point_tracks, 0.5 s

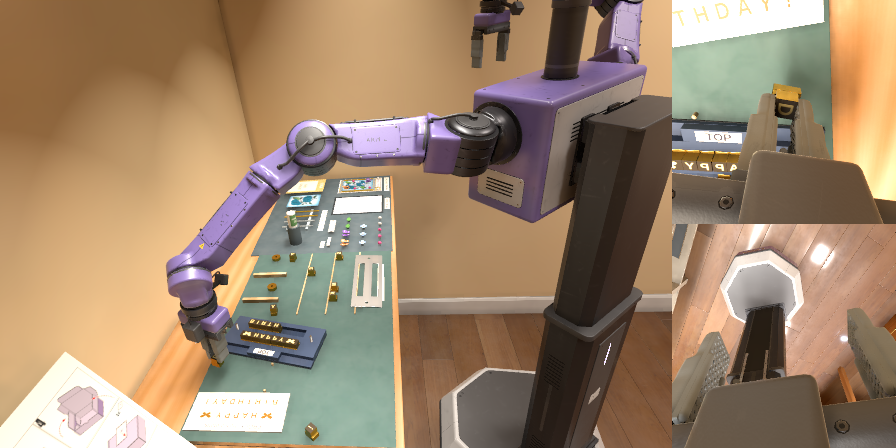R 437 -468 1166, 11 86 50, 83 -36 43, 94. L -254 276 876, 11 86 51, -90 -13 41, 15. Base. Camera 729, -11 -86 -50
0: (491.5, 12.0, 1.106)
1: (474.6, 62.7, 1.142)
2: (501.2, 55.3, 1.191)
10: (201.2, 309.7, 0.815)
11: (210.2, 349.5, 0.883)
12: (223.0, 353.8, 0.868)
base: (0.000, 0.000, 0.000)

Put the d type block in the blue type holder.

0: (491.6, 11.9, 1.106)
1: (474.6, 62.7, 1.142)
2: (501.2, 55.3, 1.191)
10: (247.2, 284.1, 0.864)
11: (258.7, 322.5, 0.933)
12: (259.1, 328.6, 0.916)
